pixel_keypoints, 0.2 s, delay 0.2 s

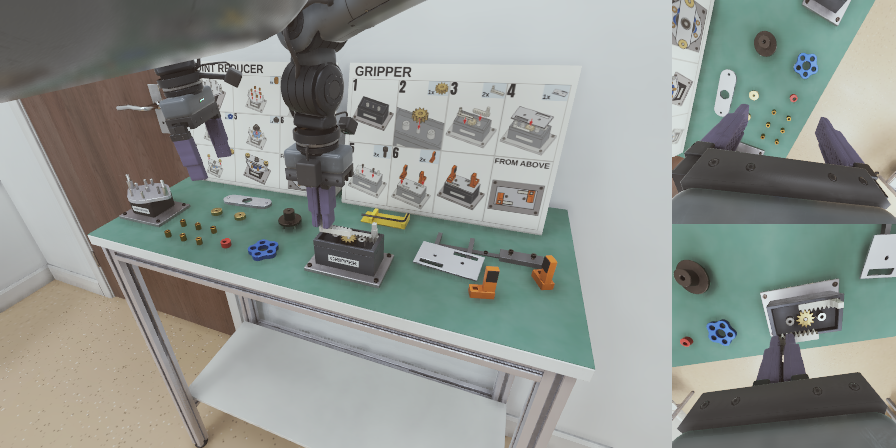R -21 -10 619, 5 85 52, 92 16 -35, 8. L -229 -115 681, 18 84 50, -16 53 -83, 94. Base. Camera 415, -5 -85 -52

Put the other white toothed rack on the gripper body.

R478388503479489502489491506 L350306500 B500500500
